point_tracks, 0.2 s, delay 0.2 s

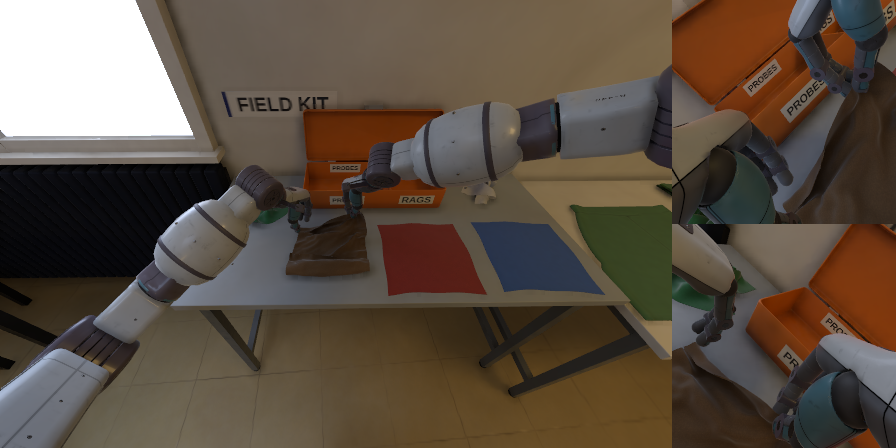R 58 -36 791, 1 75 66, -34 -61 71, 0, tips 23 55 151, 30 71 154, 6 66 153. L -115 -6 794, 1 69 73, -33 69 -65, 31, tips 21 -32 153, 30 -84 155, 6 -84 155. Base. Head 0 45. Camera 1448, 0 -71 -71
0: (354.0, 180.2, 0.712)
1: (353.8, 213.9, 0.784)
2: (351.4, 210.3, 0.798)
3: (0.023, 0.055, 0.151)
4: (0.030, 0.071, 0.154)
5: (0.006, 0.066, 0.153)
10: (295.0, 192.6, 0.707)
11: (296.5, 226.5, 0.777)
12: (303.2, 215.8, 0.810)
13: (0.021, -0.032, 0.153)
14: (0.030, -0.084, 0.155)
15: (0.006, -0.084, 0.155)
base: (0.000, 0.000, 0.000)
head: (0.001, 0.786)

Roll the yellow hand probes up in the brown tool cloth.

0: (354.1, 180.2, 0.712)
1: (353.9, 213.9, 0.784)
2: (351.4, 210.3, 0.798)
3: (0.025, 0.075, 0.141)
4: (0.029, 0.053, 0.147)
5: (0.007, 0.061, 0.150)
10: (298.4, 193.5, 0.710)
11: (299.6, 227.0, 0.782)
12: (305.9, 215.9, 0.816)
13: (0.021, -0.031, 0.153)
15: (0.006, -0.085, 0.155)
